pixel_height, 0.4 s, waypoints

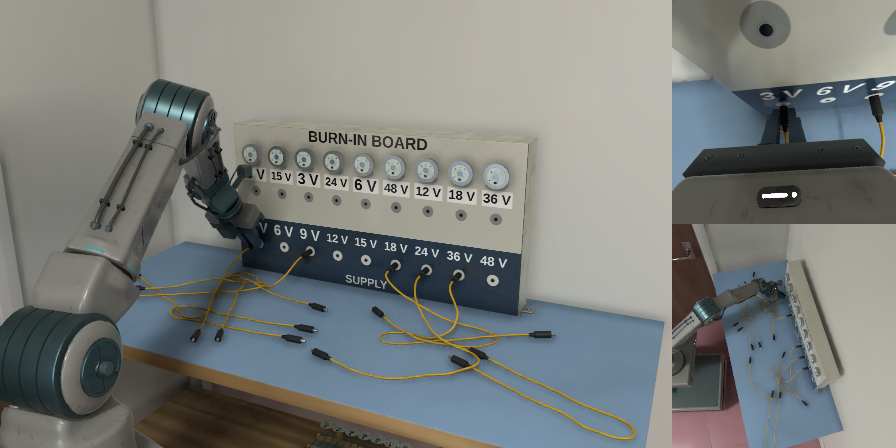R -191 470 1423, 30 77 56, 88 0 -47, 11. Base. Camera 545, -1 29 96, 100 2 0

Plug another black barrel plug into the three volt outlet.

R254240076502500500489 B500500500
